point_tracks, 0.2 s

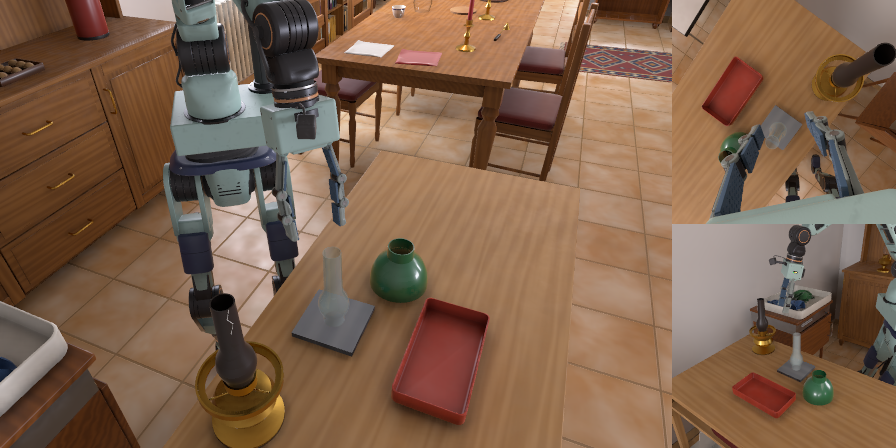R -33 -7 752, 12 90 43, -89 29 -35, 69. Camera 1560, -2 -79 -61
0: (302.5, 144.2, 0.701)
1: (339.1, 210.3, 0.768)
2: (287.8, 226.5, 0.737)

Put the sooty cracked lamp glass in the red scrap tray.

0: (275.9, 149.7, 0.664)
1: (315.9, 220.7, 0.727)
2: (260.5, 235.2, 0.701)
